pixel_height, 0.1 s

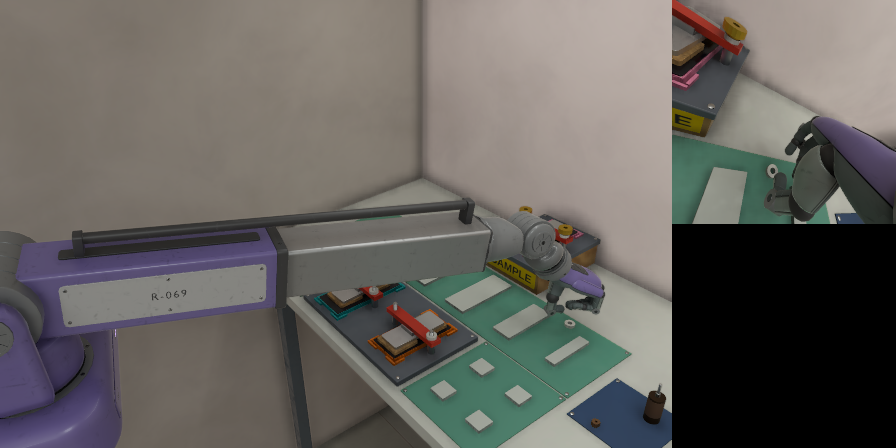R 393 736 889, 0 100 1, 99 0 16, 12, tips 18 26 104, 18 70 105, 7 36 87, -8 32 78, -18 32 70. Base. Camera 766, -3 50 87, 100 7 0

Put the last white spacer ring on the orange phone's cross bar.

R571312030500500499499t500500500i500499500m500500499r500500499l501500500
